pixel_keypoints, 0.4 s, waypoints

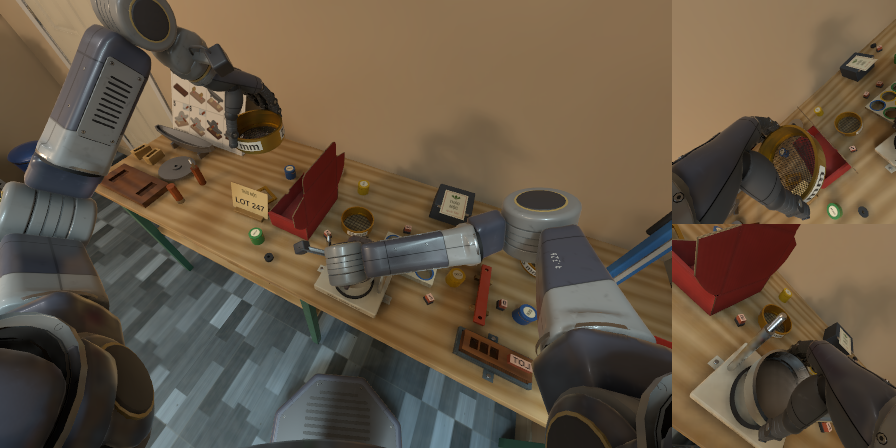R 46 109 665, 3 63 78, 33 -74 58, 96, tips 15 -11 123, 21 111 120, 4 110 125, -12 106 122, -29 104 102. L -167 -199 526, 0 60 80, -57 66 -49, 96, tips 15 12 123, 21 -110 121, 4 -109 125, -12 -106 122, -28 -103 103. Base. Camera 713, 0 -60 -80

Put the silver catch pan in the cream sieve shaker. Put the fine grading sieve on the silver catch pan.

R517533547510596547522545536t497518502i498484505m500480502r501497501l500500500 L401260498399375502437337496t497481502i499516504m501518502r500505501l500500500 B500499500
